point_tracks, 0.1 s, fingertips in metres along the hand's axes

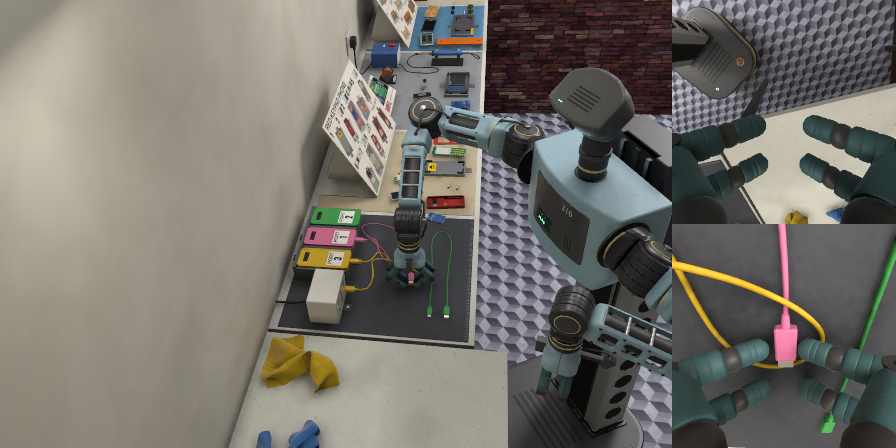R 206 170 1775, 9 81 57, 99 -1 -15, 20, tips 19 -18 109, 19 18 109, -19 18 109, -19 -18 109. L 434 315 1267, 10 74 66, -44 63 -64, 26, tips 19 21 109, 19 -21 109, -19 -21 109, -19 21 109. Base. Camera 1321, -11 -74 -66
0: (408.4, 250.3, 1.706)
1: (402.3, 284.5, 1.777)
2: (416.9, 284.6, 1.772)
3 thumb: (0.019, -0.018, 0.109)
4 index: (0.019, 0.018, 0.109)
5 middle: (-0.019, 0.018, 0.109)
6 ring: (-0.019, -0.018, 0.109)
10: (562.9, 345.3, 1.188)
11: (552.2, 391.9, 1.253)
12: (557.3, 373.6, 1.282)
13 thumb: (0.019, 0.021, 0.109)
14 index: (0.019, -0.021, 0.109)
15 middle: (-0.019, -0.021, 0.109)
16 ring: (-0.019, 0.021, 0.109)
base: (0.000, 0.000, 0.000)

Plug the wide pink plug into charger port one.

0: (408.8, 251.6, 1.709)
1: (404.3, 285.7, 1.780)
2: (415.3, 285.8, 1.775)
3 thumb: (0.019, -0.014, 0.109)
4 index: (0.019, 0.013, 0.109)
5 middle: (-0.019, 0.014, 0.109)
6 ring: (-0.019, -0.015, 0.108)
10: (562.9, 345.2, 1.188)
11: (552.2, 391.7, 1.253)
12: (557.4, 373.6, 1.282)
14 index: (0.019, -0.020, 0.109)
15 middle: (-0.019, -0.020, 0.109)
